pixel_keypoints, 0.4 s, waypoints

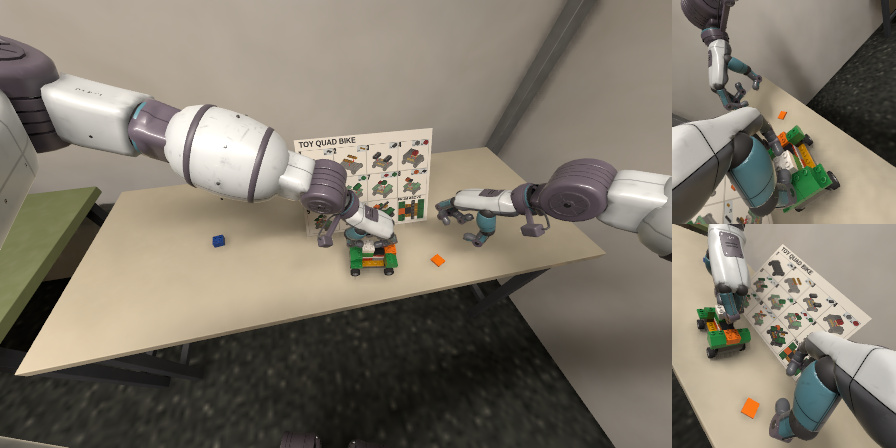R 323 19 604, 0 63 78, -59 -63 51, 26, tips 24 26 133, 25 90 135, 9 54 93. L 89 57 619, -2 49 87, -100 1 -3, 13, tips 24 -34 133, 26 -80 135, 9 -55 79. Base. Head 6 51. Camera 608, 0 -63 -77

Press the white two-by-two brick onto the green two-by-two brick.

R640462499626519496610500503t500500499i500500500m500500499 L539497508527529506534529506t501487494i502514494m500500500 B500500500
